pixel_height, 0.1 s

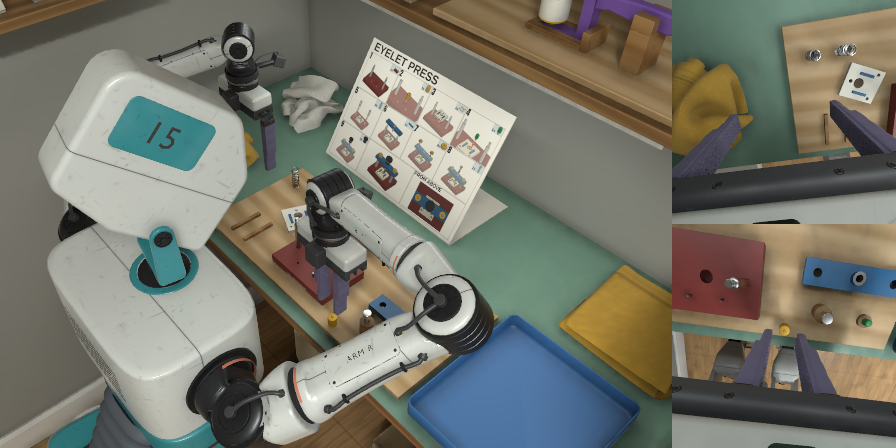R -14 946 795, 0 100 0, 65 0 -76, 34. L -193 906 1193, 0 100 0, 65 -1 -76, 128. Base. Camera 1031, 0 69 72, 100 1 0

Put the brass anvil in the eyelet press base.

R331305067500500500500 L250148125500500500500 B500500500
